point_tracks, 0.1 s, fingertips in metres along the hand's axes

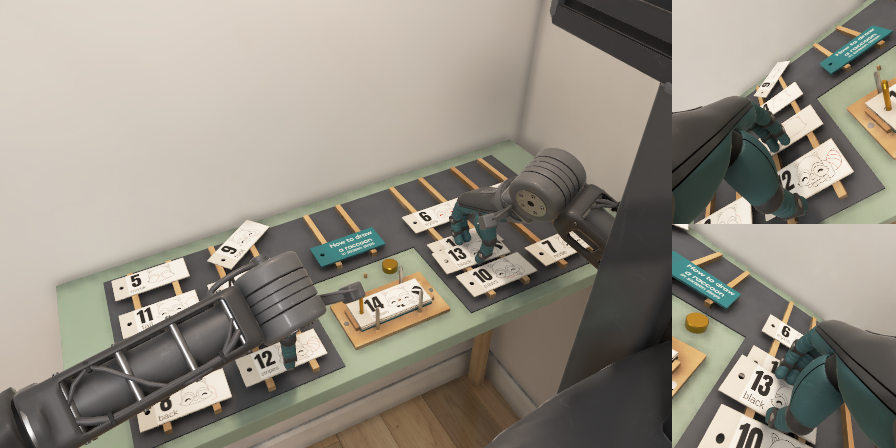R 221 36 910, 2 75 66, -37 -61 70, 35, tips 15 21 124, 23 70 125, 7 72 125, -10 40 59. L -78 157 757, 4 76 65, 43 57 -70, 62, tips 15 -8 125, 24 -85 126, 7 -85 126, -10 -40 66. Base. Camera 1469, -6 -77 -63
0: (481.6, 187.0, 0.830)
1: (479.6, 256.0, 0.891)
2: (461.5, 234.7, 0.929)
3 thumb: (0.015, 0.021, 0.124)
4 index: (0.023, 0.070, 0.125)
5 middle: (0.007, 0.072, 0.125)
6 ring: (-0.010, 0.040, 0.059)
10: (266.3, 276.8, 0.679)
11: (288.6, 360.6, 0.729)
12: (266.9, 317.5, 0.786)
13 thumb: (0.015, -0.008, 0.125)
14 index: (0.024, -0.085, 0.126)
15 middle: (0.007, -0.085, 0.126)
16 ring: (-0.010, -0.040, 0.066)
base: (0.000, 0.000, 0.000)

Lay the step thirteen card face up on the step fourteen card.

0: (482.5, 178.0, 0.820)
1: (477.9, 245.5, 0.885)
2: (464.4, 229.9, 0.913)
3 thumb: (0.016, 0.027, 0.123)
4 index: (0.023, 0.069, 0.125)
5 middle: (0.007, 0.068, 0.124)
6 ring: (-0.010, 0.041, 0.057)
10: (266.1, 276.7, 0.679)
11: (288.6, 360.7, 0.728)
12: (266.7, 317.3, 0.785)
16 ring: (-0.010, -0.040, 0.065)
